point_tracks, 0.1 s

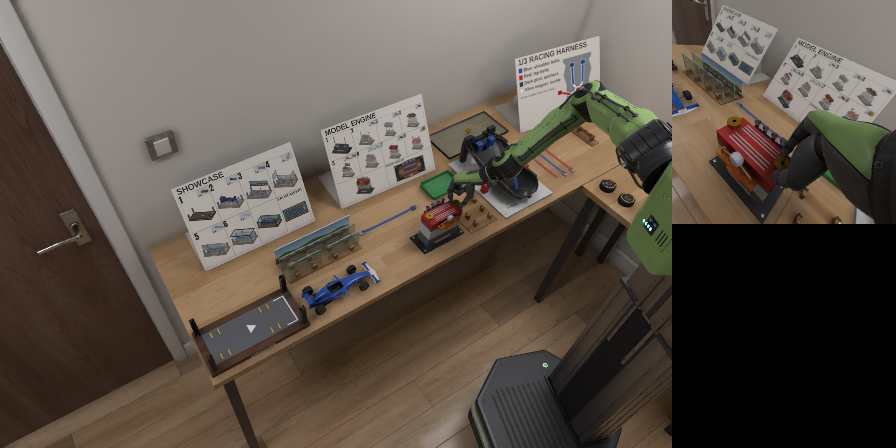R 402 -75 1749, -16 77 62, -77 -49 41, 10, tips 15 29 125, 15 64 126, 6 43 74, -10 41 66. Base. Camera 1447, 0 -64 -77
0: (466.7, 170.7, 1.675)
1: (459.4, 202.8, 1.742)
2: (451.6, 198.5, 1.755)
3: (0.015, 0.029, 0.125)
4: (0.015, 0.064, 0.126)
5: (0.006, 0.043, 0.074)
6: (-0.010, 0.041, 0.066)
base: (0.000, 0.000, 0.000)

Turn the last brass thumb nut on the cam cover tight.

0: (470.1, 171.6, 1.674)
1: (458.6, 203.0, 1.742)
2: (452.7, 197.9, 1.756)
3: (0.015, 0.030, 0.124)
4: (0.015, 0.063, 0.125)
5: (0.006, 0.044, 0.074)
